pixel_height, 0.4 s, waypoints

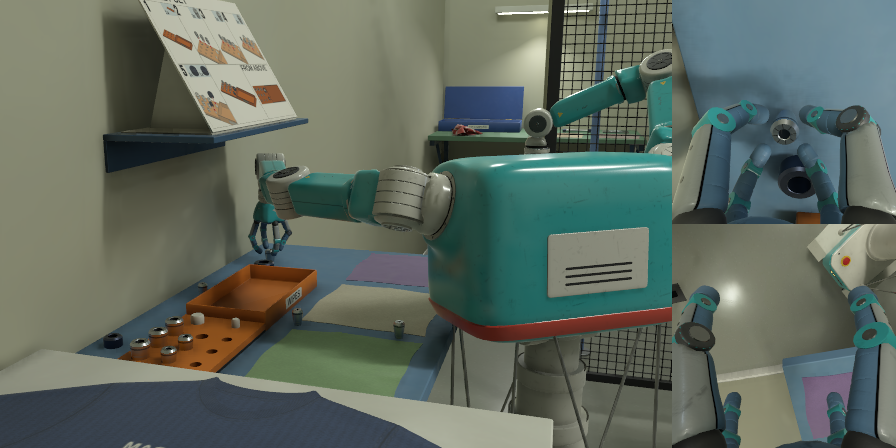R 486 346 1691, 0 100 0, -96 0 -27, 126, tips 0 -73 123, 72 0 123, 0 72 123, -72 0 123. L -173 448 1734, -4 99 10, 90 -1 44, 39, tips 0 27 123, 26 0 123, 0 -26 123, -27 0 123. Base. Camera 488, 0 22 98, 100 1 0

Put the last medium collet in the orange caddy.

R533209142500500500500 L269250030500500500499t500500500i500500500m500500500r501500500 B500500500
